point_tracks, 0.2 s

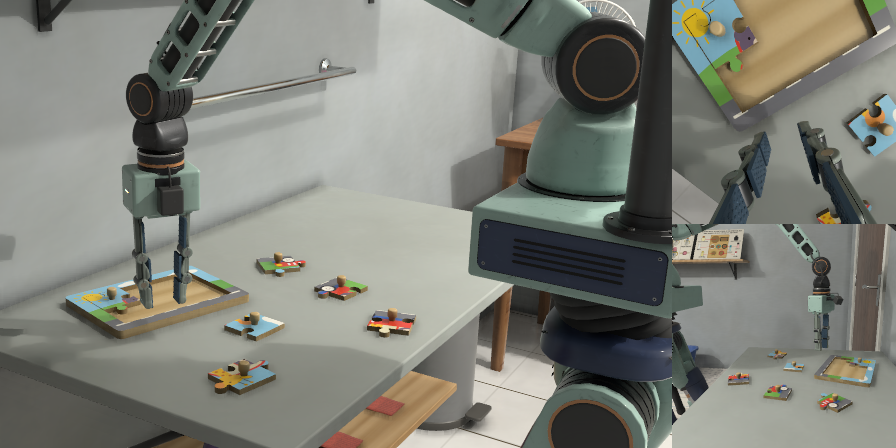R -248 94 1306, -5 94 33, 89 -11 45, 36. Base. Camera 1303, 3 -95 -30
0: (160.7, 208.8, 1.267)
1: (143.0, 291.1, 1.293)
2: (180.9, 285.5, 1.318)
base: (0.000, 0.000, 0.000)

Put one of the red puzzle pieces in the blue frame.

0: (181.4, 217.1, 1.236)
1: (163.9, 302.5, 1.258)
2: (203.3, 297.5, 1.280)
